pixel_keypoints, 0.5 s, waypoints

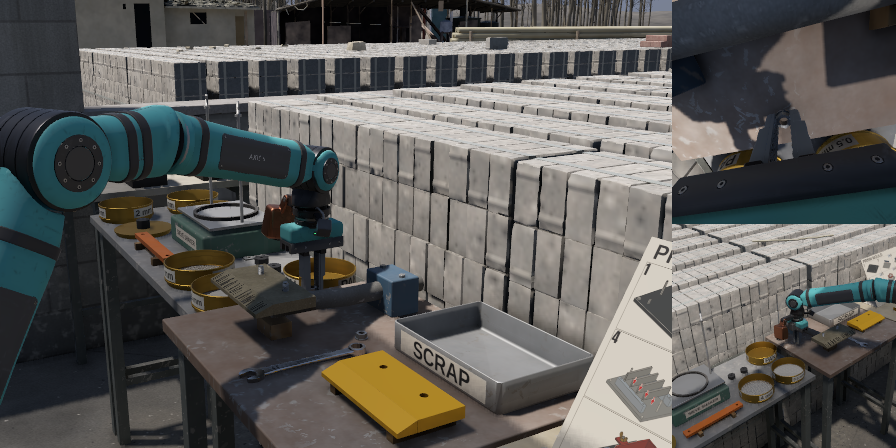R -45 115 1445, 0 97 25, -87 13 -48, 16. Camera 511, -1 -97 -25

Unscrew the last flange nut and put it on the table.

R475513503488601506462608500
